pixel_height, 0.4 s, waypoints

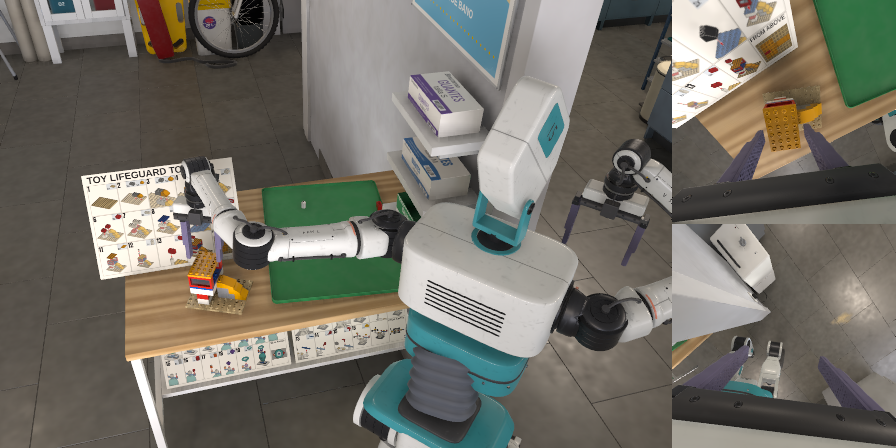R 635 942 1068, 0 100 0, 84 0 -54, 128. L -333 1100 1199, -2 99 -11, 99 0 -14, 72. Base. Camera 1246, 1 64 77, 100 -2 0

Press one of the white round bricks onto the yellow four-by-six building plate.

R594247303 L227239147502494499460 B500500500
